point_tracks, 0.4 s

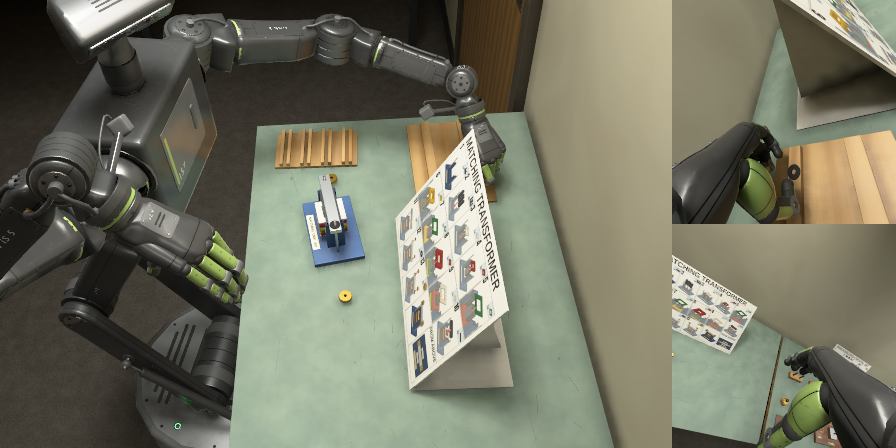R -180 64 920, 6 64 77, 98 10 -17, 96, tips 15 -12 123, 21 106 124, 4 106 125, -13 107 122, -28 104 102. L 318 -106 1621, 6 64 77, -46 -66 59, 17, tips 17 -24 107, 17 -70 108, 6 -43 74, -10 -40 66, -22 -39 60. Base. Camera 1234, -6 -64 -77
0: (173.4, 212.3, 0.827)
1: (153.1, 267.6, 0.929)
2: (238.6, 278.0, 0.910)
3: (0.015, -0.012, 0.123)
4: (0.021, 0.106, 0.124)
5: (0.004, 0.106, 0.125)
6: (-0.013, 0.107, 0.122)
7: (-0.028, 0.104, 0.102)
10: (480.0, 137.5, 1.530)
11: (470.4, 171.1, 1.632)
12: (479.8, 181.4, 1.610)
13: (0.017, -0.024, 0.107)
14: (0.017, -0.070, 0.108)
15: (0.006, -0.043, 0.074)
16: (-0.010, -0.040, 0.066)
17: (-0.022, -0.039, 0.060)
base: (0.000, 0.000, 0.000)

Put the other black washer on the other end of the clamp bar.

0: (173.3, 212.3, 0.827)
1: (153.2, 267.7, 0.929)
2: (238.6, 278.0, 0.910)
10: (479.0, 145.9, 1.549)
11: (469.6, 178.6, 1.652)
12: (479.0, 188.9, 1.630)
13: (0.017, -0.025, 0.107)
14: (0.016, -0.070, 0.108)
16: (-0.010, -0.041, 0.066)
17: (-0.021, -0.039, 0.059)
